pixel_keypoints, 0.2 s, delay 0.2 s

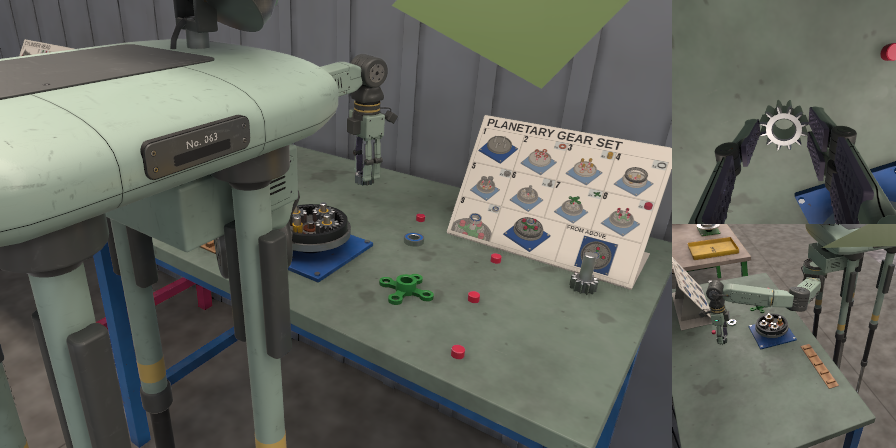R 73 -138 1427, -1 89 45, 49 40 -78, 48. Base. Camera 600, 1 -90 -44

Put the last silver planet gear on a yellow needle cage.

R510348433503417433516428438 B500500500
